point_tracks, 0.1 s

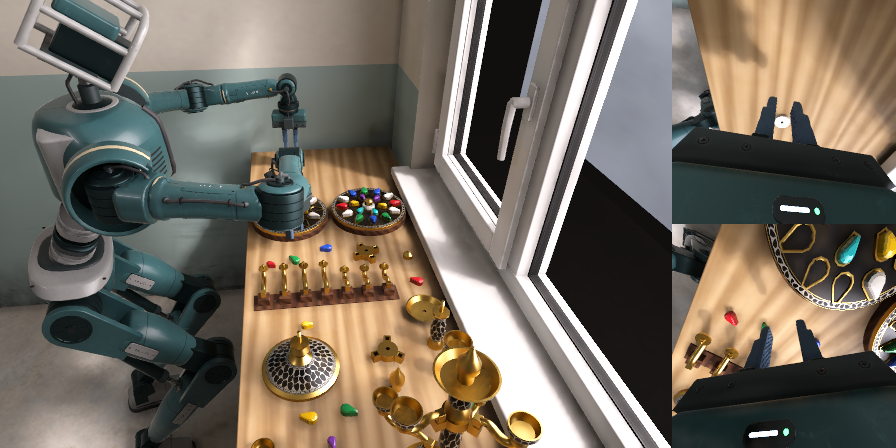R -110 15 1273, 0 81 58, 51 -50 70, 34. L -154 -270 1641, 1 82 57, 100 -1 1, 21. Base. Camera 1505, 0 -82 -57
0: (290.9, 190.3, 1.203)
1: (287.6, 234.1, 1.255)
2: (299.2, 223.7, 1.292)
10: (287.8, 110.6, 1.572)
11: (296.0, 144.0, 1.641)
12: (284.0, 144.1, 1.641)
base: (0.000, 0.000, 0.000)

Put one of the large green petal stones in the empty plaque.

0: (291.1, 202.6, 1.184)
1: (286.6, 246.4, 1.235)
2: (300.0, 236.3, 1.271)
10: (287.8, 110.7, 1.573)
11: (296.0, 144.0, 1.641)
12: (284.0, 144.2, 1.641)
